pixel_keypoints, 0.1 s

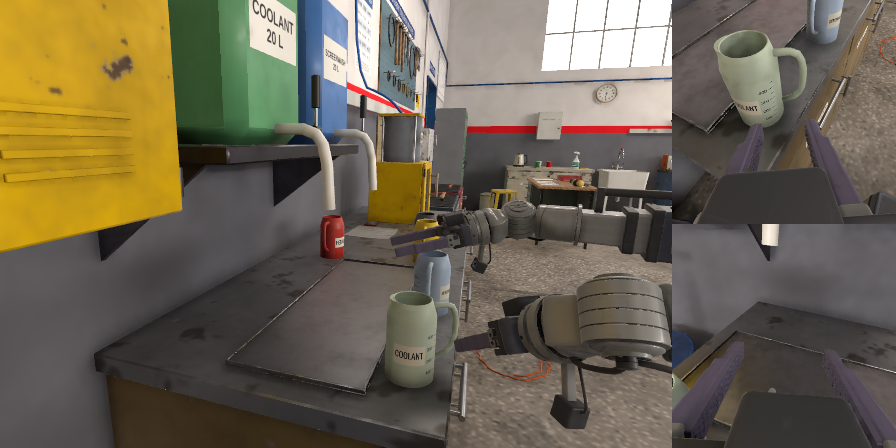R 127 44 801, -97 22 8, 4 -20 98, 78. L 202 169 562, -19 37 91, 97 -4 22, 40. Camera 394, 1 -98 -20

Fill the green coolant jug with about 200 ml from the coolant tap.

R620512500564540500559522500 L695664491663674496618682491
